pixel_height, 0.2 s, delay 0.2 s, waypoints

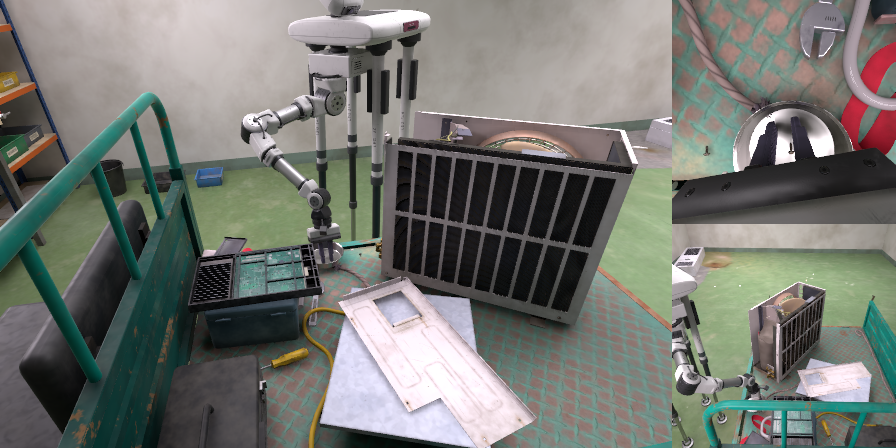R -63 855 1158, 8 96 -26, -95 0 -32, 20. Camera 891, -2 52 85, 100 4 0

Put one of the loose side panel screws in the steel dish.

R326259031501500500503
